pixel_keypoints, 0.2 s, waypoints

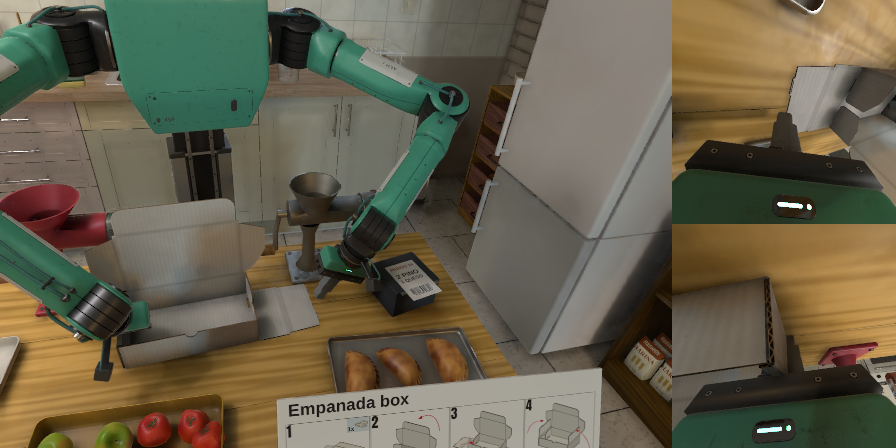R -424 208 876, -24 33 91, -94 13 -30, 9. L -35 154 975, -53 69 50, -81 -25 -52, 0. Base. Camera 717, 7 -82 -57

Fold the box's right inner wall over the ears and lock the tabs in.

R277650502296653503286656506 L512554502478603499488605503 B500500500
